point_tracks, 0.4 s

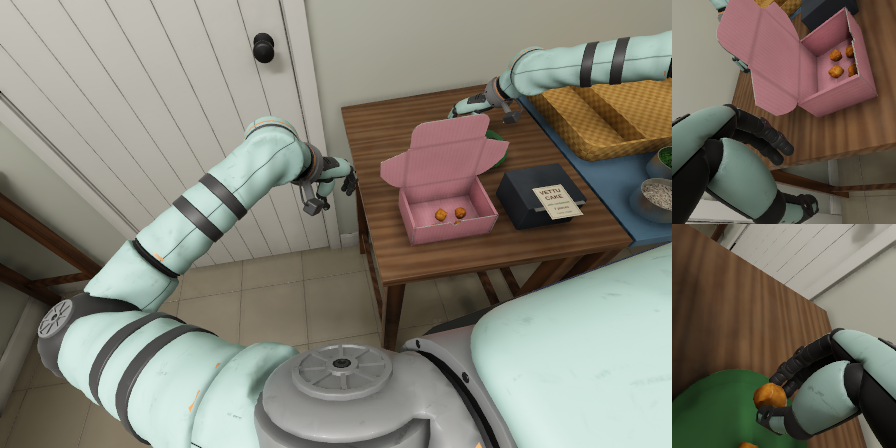R 307 -221 805, 12 55 82, -85 -37 37, 18, tips 13 24 104, 18 55 105, 4 55 105. L 2 -50 614, 4 55 84, -74 58 -35, 40, tips 12 -13 104, 18 -65 105, 4 -66 105. Base. Camera 614, -9 -59 -80
0: (471.6, 88.8, 0.706)
1: (468.6, 134.6, 0.797)
2: (453.1, 130.4, 0.812)
3: (0.013, 0.024, 0.104)
4: (0.018, 0.055, 0.105)
5: (0.004, 0.055, 0.105)
10: (333.4, 149.3, 0.514)
11: (324.2, 205.4, 0.604)
12: (347.6, 187.7, 0.625)
13: (0.012, -0.013, 0.104)
14: (0.018, -0.065, 0.105)
15: (0.004, -0.066, 0.105)
base: (0.000, 0.000, 0.000)

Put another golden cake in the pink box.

0: (516.6, 71.3, 0.635)
1: (503.8, 125.9, 0.724)
2: (492.4, 123.9, 0.732)
3: (0.013, 0.029, 0.104)
4: (0.018, 0.052, 0.104)
5: (0.004, 0.054, 0.105)
10: (333.9, 149.4, 0.513)
11: (324.6, 205.5, 0.604)
12: (348.0, 187.8, 0.624)
14: (0.018, -0.066, 0.105)
